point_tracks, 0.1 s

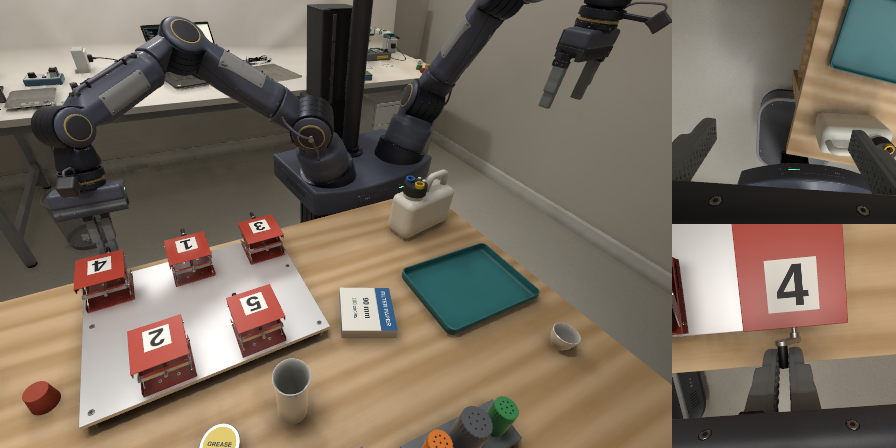R -435 45 670, 6 91 40, -89 23 -40, 8. L 451 -253 697, -6 78 62, -83 31 -47, 110. Base. Camera 556, 6 -78 -62
0: (85.2, 186.2, 0.622)
1: (115.2, 244.5, 0.675)
2: (98.4, 248.2, 0.664)
10: (593.4, 27.5, 0.623)
11: (544.2, 100.3, 0.667)
12: (578.5, 91.2, 0.728)
base: (0.000, 0.000, 0.000)

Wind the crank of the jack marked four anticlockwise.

0: (94.6, 190.9, 0.633)
1: (124.0, 247.5, 0.688)
2: (108.3, 251.3, 0.677)
10: (593.1, 27.4, 0.622)
11: (543.9, 100.3, 0.666)
12: (578.3, 91.2, 0.727)
